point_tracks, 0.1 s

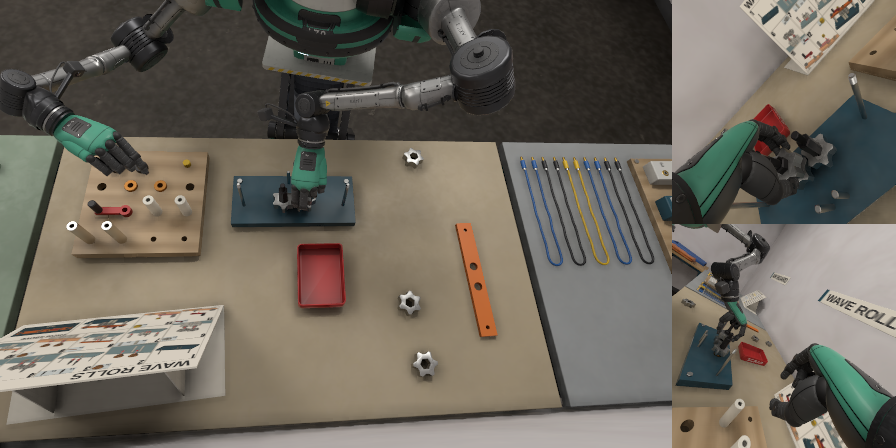R -401 -113 782, 37 57 73, 81 18 -55, 19, tips 15 23 124, 15 71 126, 6 43 74, -10 40 66, -22 39 60. L -80 -73 938, -5 42 91, 10 -90 42, 37, tips 15 -21 124, 24 -76 126, 6 -71 125, -11 -42 56, -22 -42 51. Base. Camera 924, 9 -40 -91
0: (84.1, 120.9, 0.694)
1: (129.5, 165.5, 0.793)
2: (139.9, 167.5, 0.771)
3: (0.015, 0.023, 0.124)
4: (0.015, 0.071, 0.126)
5: (0.006, 0.043, 0.074)
6: (-0.010, 0.040, 0.066)
7: (-0.022, 0.039, 0.060)
10: (300.1, 164.7, 0.830)
11: (303.3, 182.3, 0.951)
12: (300.1, 203.1, 0.926)
13: (0.015, -0.021, 0.124)
14: (0.024, -0.076, 0.126)
15: (0.006, -0.071, 0.125)
16: (-0.011, -0.042, 0.056)
17: (-0.022, -0.042, 0.051)
base: (0.000, 0.000, 0.000)

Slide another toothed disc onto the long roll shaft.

0: (84.2, 120.8, 0.694)
1: (129.6, 165.5, 0.793)
2: (140.0, 167.4, 0.772)
3: (0.015, 0.022, 0.124)
4: (0.014, 0.071, 0.126)
6: (-0.010, 0.040, 0.065)
7: (-0.021, 0.039, 0.059)
10: (300.1, 166.7, 0.838)
11: (302.9, 186.5, 0.956)
12: (300.4, 201.7, 0.938)
13: (0.017, -0.040, 0.120)
14: (0.022, -0.063, 0.123)
15: (0.006, -0.064, 0.123)
16: (-0.011, -0.043, 0.056)
